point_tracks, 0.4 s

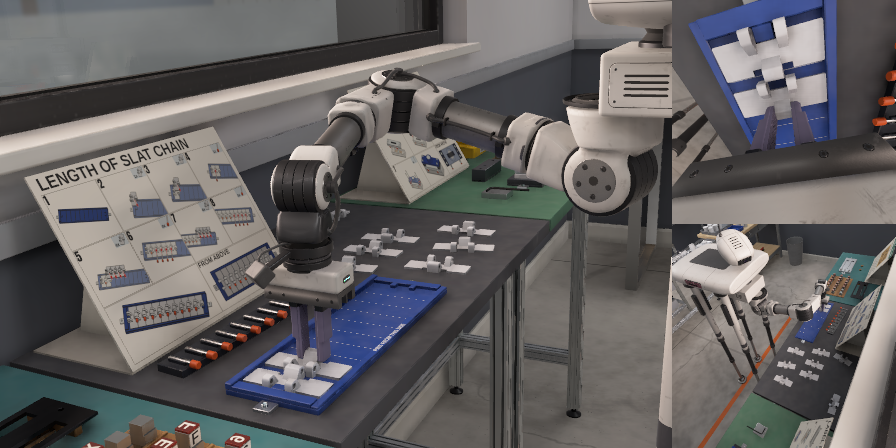R -30 166 1055, 6 96 28, -88 -9 47, 20. Base. Camera 477, -5 -96 -28
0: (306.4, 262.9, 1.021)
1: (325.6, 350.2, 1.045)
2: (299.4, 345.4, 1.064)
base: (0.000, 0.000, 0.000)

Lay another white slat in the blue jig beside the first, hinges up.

0: (304.6, 265.3, 1.015)
1: (320.0, 352.3, 1.042)
2: (300.7, 348.7, 1.056)
